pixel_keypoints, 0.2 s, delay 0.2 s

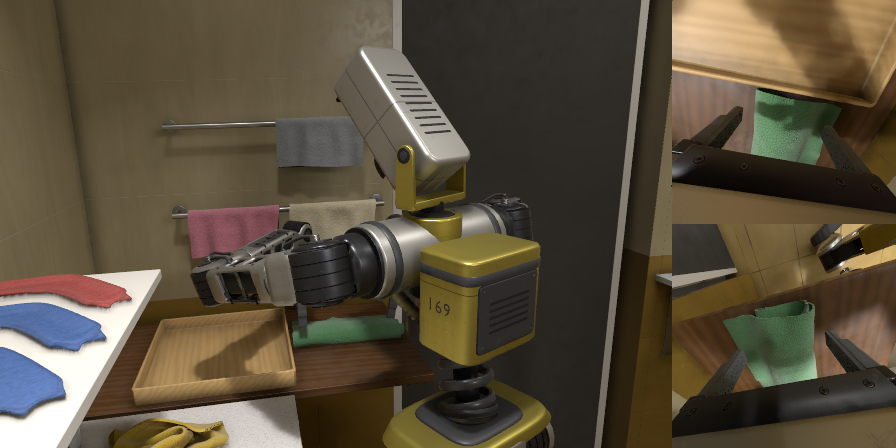R 130 211 1255, -14 97 19, 14 21 -97, 110. L -90 227 1222, 3 97 22, -14 -22 97, 110. Base. Camera 571, -3 -97 -23

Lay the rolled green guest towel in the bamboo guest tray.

R555555500 L462566500463618500466649500 B500500500
